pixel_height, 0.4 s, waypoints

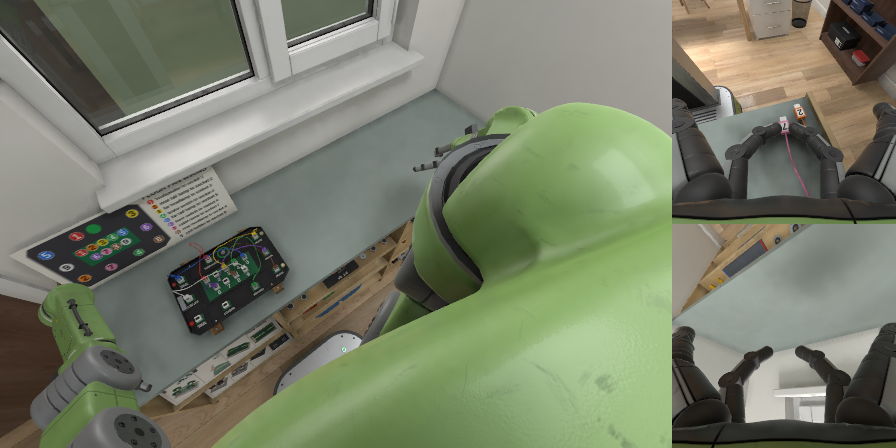R 323 585 538, -7 87 49, -99 0 -14, 126, tips 18 -98 131, 18 104 128, -18 21 146, -18 -22 147. L -539 764 -57, 25 57 -78, -95 0 -30, 126, tips 18 98 131, 18 -104 128, -18 -10 145, -18 14 146. Base. Camera 794, 0 87 49, 100 0 0

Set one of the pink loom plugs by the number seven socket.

R448159209t500500500i500500500m500500501r500500500 L097390080507500512500t500500500m500509496r499489496 B500500500
